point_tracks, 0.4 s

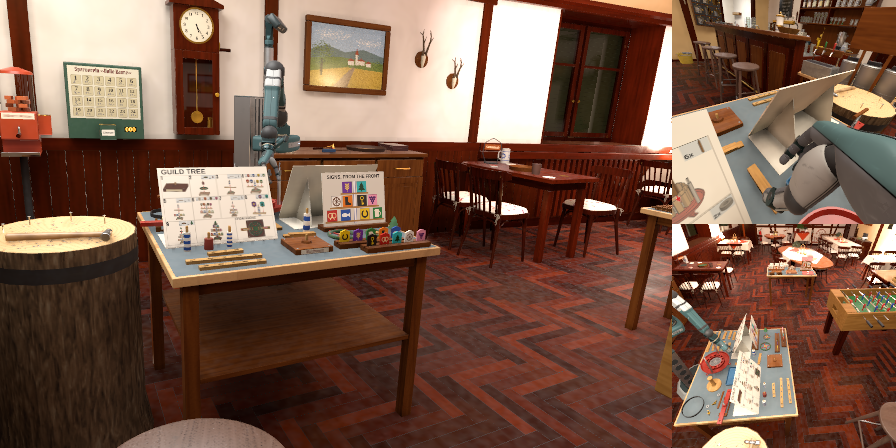R -268 -192 2106, 42 91 1, -58 28 -77, 24, tips 15 20 124, 16 74 126, 6 43 75. Base. Camera 1311, 5 -97 -25
0: (261.2, 153.4, 2.105)
1: (276.4, 177.5, 2.123)
2: (269.6, 179.6, 2.089)
3: (0.015, 0.020, 0.124)
4: (0.016, 0.074, 0.126)
5: (0.006, 0.043, 0.075)
base: (0.000, 0.000, 0.000)

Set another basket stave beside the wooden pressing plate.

0: (261.3, 172.3, 2.105)
1: (276.3, 196.4, 2.115)
2: (269.5, 198.2, 2.081)
4: (0.015, 0.073, 0.125)
5: (0.006, 0.043, 0.074)
